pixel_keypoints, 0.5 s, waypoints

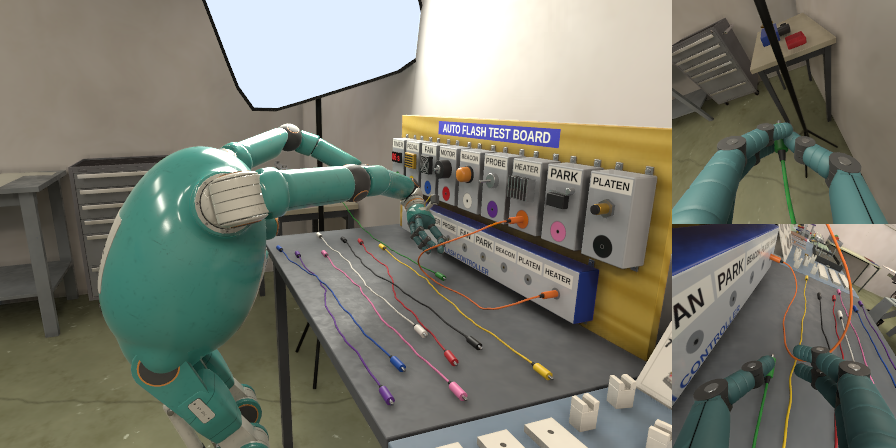R 264 63 1254, 21 72 -66, -83 -23 -51, 20, tips 0 -19 145, 12 18 146, -12 19 147. L 24 -102 1891, -33 32 89, 93 29 24, 0, tips 0 8 144, 12 1 143, -12 -15 147. Base. Camera 462, -2 -97 -25

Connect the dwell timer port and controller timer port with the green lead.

R583502506605552509593547505t500500500i500500500m500500500 L516443500t500489495i500502499m500518492 B500500500
